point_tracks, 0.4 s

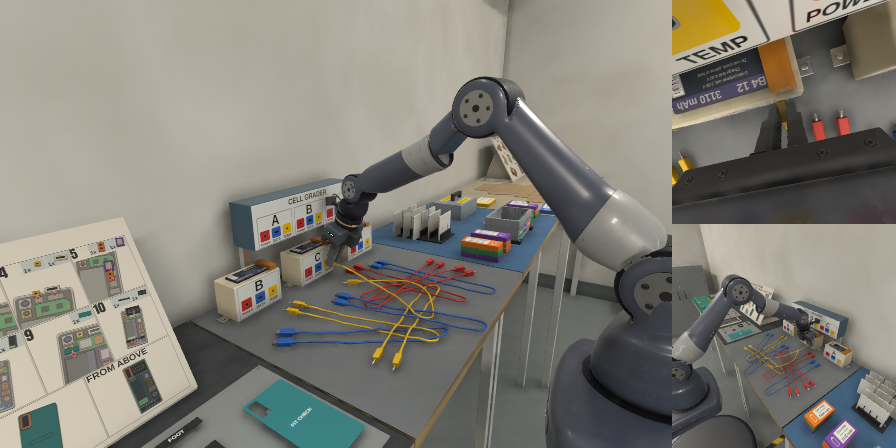R -10 98 988, -30 82 50, 61 -24 76, 10. Base. Camera 410, -4 -96 -28
0: (345.3, 222.9, 0.928)
1: (327.9, 261.4, 0.977)
2: (334.8, 257.9, 0.999)
base: (0.000, 0.000, 0.000)

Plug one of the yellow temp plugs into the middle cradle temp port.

0: (344.9, 222.6, 0.929)
1: (326.0, 261.5, 0.973)
2: (335.4, 256.7, 1.004)
